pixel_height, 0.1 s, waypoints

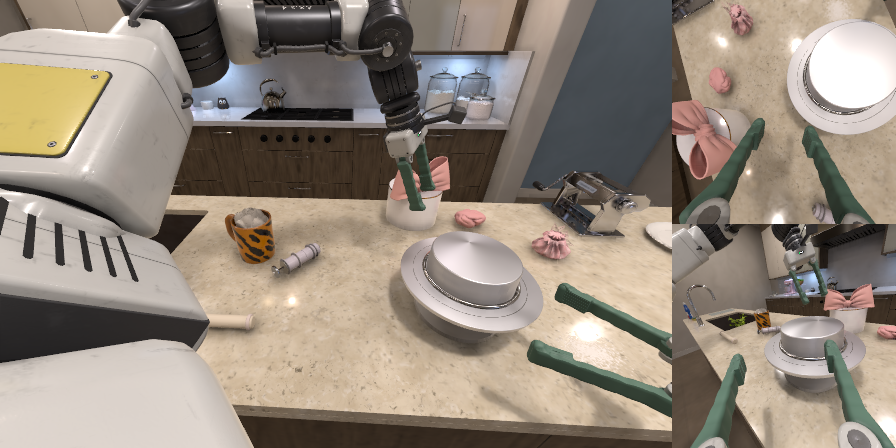R 304 315 240, -68 11 72, 72 -3 69, 121. L 191 267 537, 37 93 4, -49 23 -84, 60. Camera 466, 0 54 84, 100 0 0

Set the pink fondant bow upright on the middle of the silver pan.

R575328161499499504500 L423173229497484494504
